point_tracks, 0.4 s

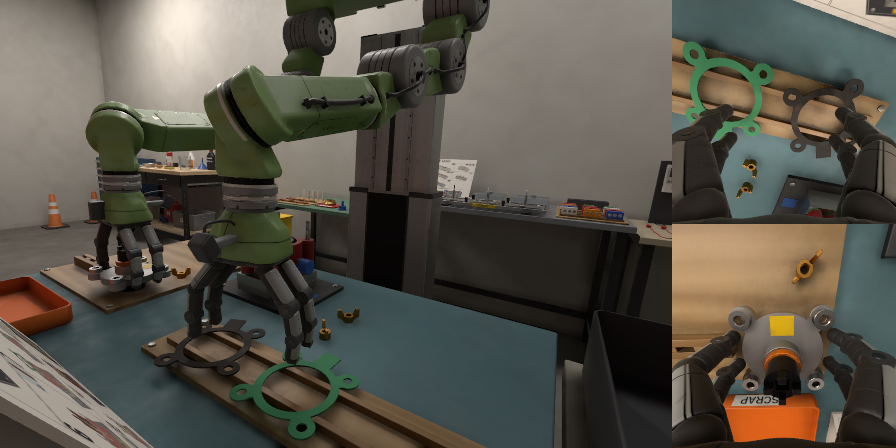R -381 87 622, -3 98 20, 83 14 -54, 96, tips 19 -56 146, 18 56 146, -18 56 147, -18 -56 147. L -103 129 403, -5 98 18, -94 -11 31, 114, tips 19 65 146, 18 -65 147, -18 -66 146, -18 64 146. Base. Camera 263, 3 -98 -20
0: (123.3, 206.1, 0.598)
1: (114.3, 263.9, 0.653)
2: (146.2, 277.2, 0.591)
3: (0.019, -0.056, 0.146)
4: (0.018, 0.056, 0.146)
5: (-0.018, 0.056, 0.147)
6: (-0.018, -0.056, 0.147)
10: (249.4, 233.2, 0.382)
11: (203.4, 319.9, 0.424)
12: (299.8, 342.9, 0.382)
13: (0.019, 0.065, 0.146)
14: (0.018, -0.065, 0.147)
15: (-0.018, -0.066, 0.146)
16: (-0.018, 0.064, 0.146)
base: (0.000, 0.000, 0.000)

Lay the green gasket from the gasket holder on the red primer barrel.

0: (123.5, 206.1, 0.598)
1: (114.4, 263.8, 0.653)
2: (146.4, 277.4, 0.590)
3: (0.019, -0.057, 0.146)
4: (0.018, 0.057, 0.146)
5: (-0.018, 0.057, 0.147)
6: (-0.018, -0.056, 0.146)
10: (302.8, 243.9, 0.351)
11: (257.5, 330.2, 0.409)
12: (353.8, 369.6, 0.340)
13: (0.019, 0.064, 0.146)
14: (0.018, -0.065, 0.146)
15: (-0.018, -0.065, 0.146)
